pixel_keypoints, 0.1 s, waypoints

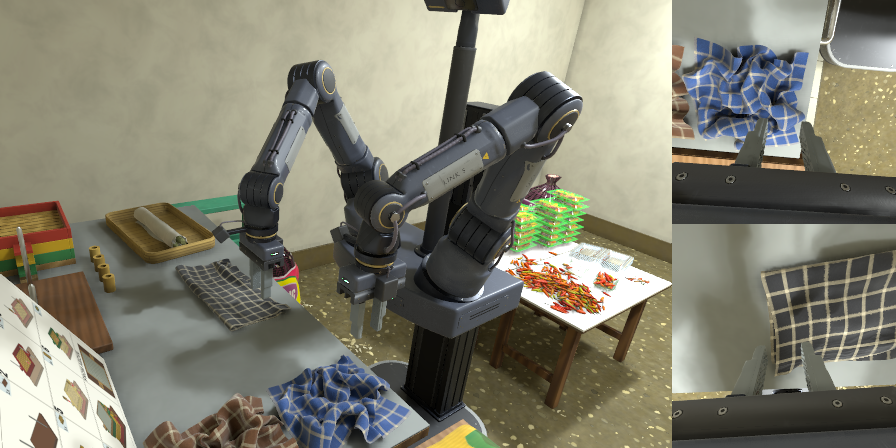R -163 138 1023, -7 92 39, -60 -35 72, 36. L 53 177 817, -8 92 39, 80 -18 57, 34. Base. Camera 1390, 7 -92 -39

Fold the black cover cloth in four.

R425520501 L537560500541644500517658500 B500501500
